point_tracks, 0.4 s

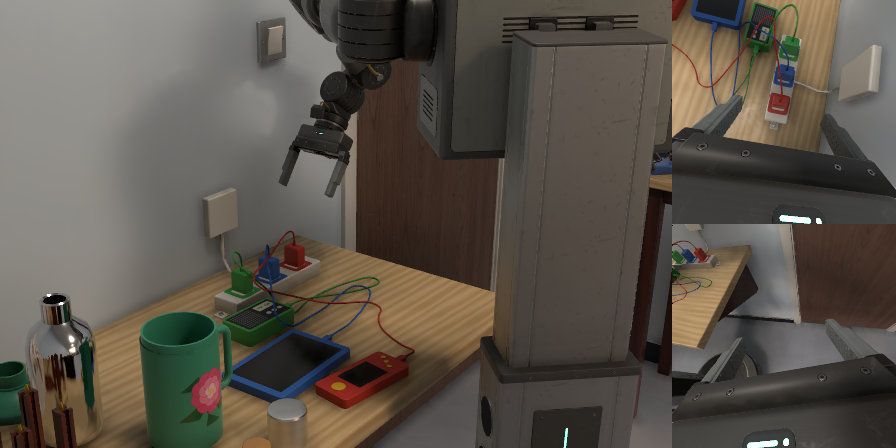R 575 -107 2036, -78 45 44, 30 -35 89, 110. L -60 -80 1906, -35 92 -14, -80 -22 56, 110. Base. Camera 811, 0 -93 -36
0: (647.6, 147.6, 1.984)
1: (595.4, 183.2, 1.979)
2: (598.3, 165.4, 2.094)
10: (326.7, 130.8, 1.923)
11: (281.7, 178.0, 1.942)
12: (331.2, 190.3, 1.870)
base: (0.000, 0.000, 0.000)

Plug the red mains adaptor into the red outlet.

0: (647.1, 147.6, 1.985)
1: (595.0, 183.2, 1.980)
2: (597.8, 165.4, 2.095)
10: (327.2, 126.0, 1.920)
11: (282.1, 173.2, 1.939)
12: (331.7, 185.4, 1.867)
